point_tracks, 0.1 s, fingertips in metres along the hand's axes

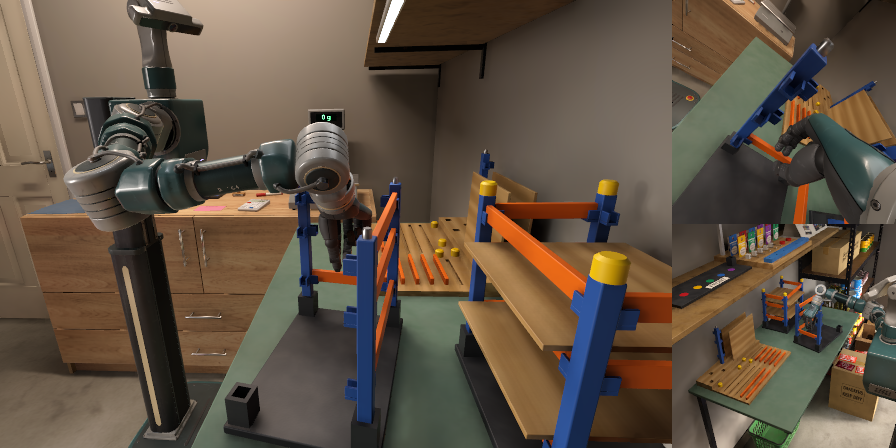R 6 63 642, 5 94 34, 27 -34 90, 13, tips 15 33 124, 24 61 126, 7 61 126, -9 40 66, -22 40 60. Base. Camera 400, -2 -95 -31
0: (334.6, 192.3, 0.602)
1: (335.7, 263.0, 0.628)
2: (340.5, 255.0, 0.657)
3 thumb: (0.015, 0.033, 0.124)
4 index: (0.024, 0.061, 0.126)
5 middle: (0.007, 0.061, 0.126)
6 ring: (-0.009, 0.040, 0.066)
7 little: (-0.022, 0.040, 0.060)
base: (0.000, 0.000, 0.000)

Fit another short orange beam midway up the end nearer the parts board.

0: (332.9, 187.1, 0.602)
1: (333.7, 257.9, 0.628)
2: (339.2, 250.3, 0.657)
4 index: (0.023, 0.060, 0.126)
6 ring: (-0.010, 0.040, 0.065)
7 little: (-0.021, 0.040, 0.060)
